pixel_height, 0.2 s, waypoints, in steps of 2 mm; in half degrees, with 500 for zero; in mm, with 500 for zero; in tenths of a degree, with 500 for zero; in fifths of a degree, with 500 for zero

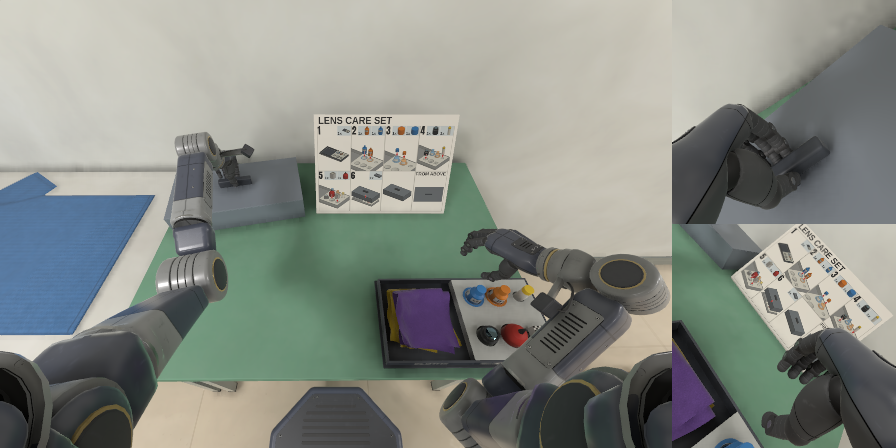R 313 508 291, -13 97 22, -48 -25 84, 47, tips 15 16 124, 21 78 126, 4 78 126, -13 78 122, -27 80 109. L -316 556 615, -1 100 3, 15 4 -99, 12, tips 15 -33 124, 19 -60 125, 4 -60 125, -13 -59 122, -28 -57 109. Base. Head 0 52. Camera 1498, 0 79 62, 100 0 0

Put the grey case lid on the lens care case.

R476262495500500500501t500500500m500500500r500501499l500499500 L233176476500500500488t504467484i500518493m500509496r500505498l501501499 B500500500 E500499
